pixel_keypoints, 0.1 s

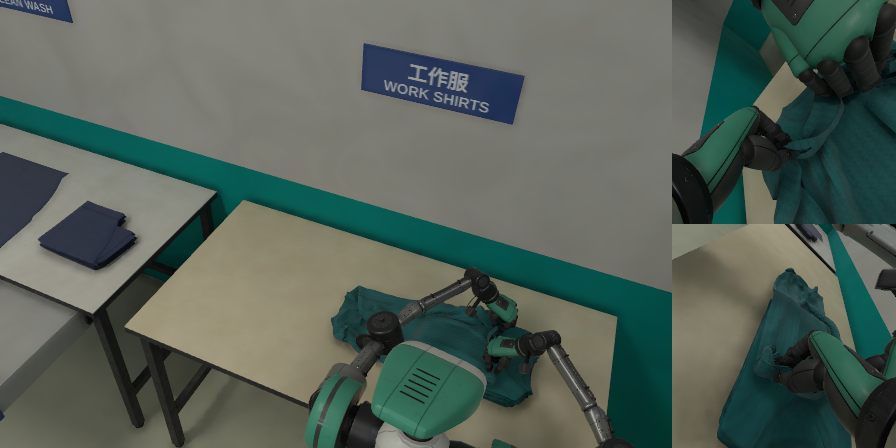R 467 431 1740, -3 76 65, -84 -37 40, 1, tips 15 38 126, 22 54 127, 5 53 127, -13 47 122, -28 49 109. L 516 327 1845, 6 63 77, -89 -32 33, 2, tips 15 -36 125, 22 -52 126, 3 -53 126, -13 -48 122, -28 -49 110. Base. Camera 2336, 2 -76 -65

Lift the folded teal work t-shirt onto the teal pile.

R663677500657716501653713499t506547473i497473487m500483491r500500500l500501500 L668626497660656496664659497t506454473i496527486m502515492r500500499l501499500
